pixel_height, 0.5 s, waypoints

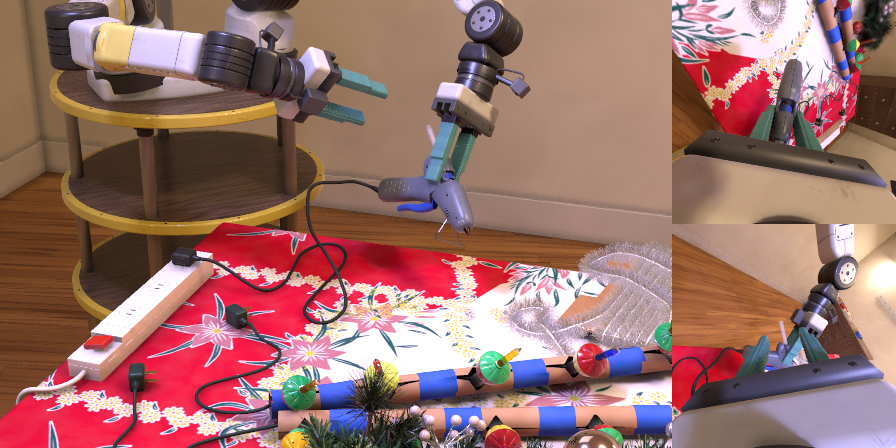R 43 535 1686, 79 40 47, 56 -78 -27, 51. L 161 654 1664, -34 81 -48, -63 -58 -52, 33. Camera 825, 0 40 92, 100 1 0

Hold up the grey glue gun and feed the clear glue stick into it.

R323084331500499500506 L426195146505527475492
